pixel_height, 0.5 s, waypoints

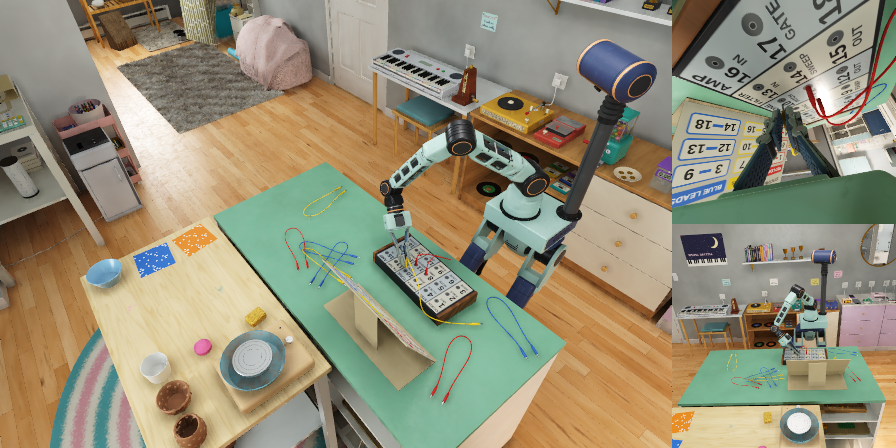R 187 1247 1109, 13 69 -72, 98 0 18, 8. Base. Camera 1342, -4 68 73, 100 6 0

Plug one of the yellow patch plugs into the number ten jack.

R403261085500500500492 B500500500
